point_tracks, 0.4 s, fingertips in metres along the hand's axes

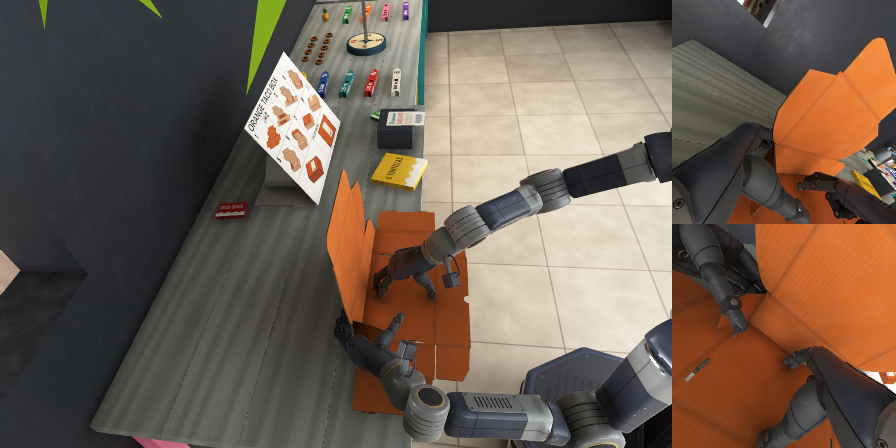R 156 157 1037, 9 70 71, -98 -5 17, 96, tips 16 -11 122, 23 106 124, 6 106 126, -10 40 66, -22 39 60. L 72 189 934, 19 -51 84, 97 -1 -22, 96, tips 15 12 123, 21 -103 125, 4 -107 125, -13 -107 122, -28 -105 102. Base. Camera 874, -12 -70 -70
0: (404.9, 258.2, 0.951)
1: (429.9, 294.1, 1.027)
2: (378.2, 290.4, 1.046)
3 thumb: (0.016, -0.011, 0.122)
4 index: (0.023, 0.106, 0.124)
5 middle: (0.006, 0.106, 0.126)
6 ring: (-0.010, 0.040, 0.066)
7 little: (-0.022, 0.039, 0.060)
10: (362.2, 360.8, 0.833)
11: (398.8, 316.7, 0.921)
12: (342.5, 314.9, 0.947)
13 thumb: (0.015, 0.012, 0.123)
14 index: (0.021, -0.103, 0.125)
15 middle: (0.004, -0.107, 0.125)
16 ring: (-0.013, -0.107, 0.122)
17 little: (-0.028, -0.105, 0.102)
base: (0.000, 0.000, 0.000)

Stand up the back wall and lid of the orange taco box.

0: (403.3, 262.5, 0.965)
1: (430.8, 297.0, 1.038)
2: (379.8, 294.8, 1.061)
3 thumb: (0.015, -0.008, 0.122)
5 middle: (0.007, 0.104, 0.128)
7 little: (-0.021, 0.039, 0.060)
10: (371.3, 357.0, 0.854)
11: (400.1, 324.4, 0.962)
12: (345.8, 314.3, 0.966)
14 index: (0.021, -0.106, 0.124)
15 middle: (0.004, -0.106, 0.125)
17 little: (-0.028, -0.104, 0.102)
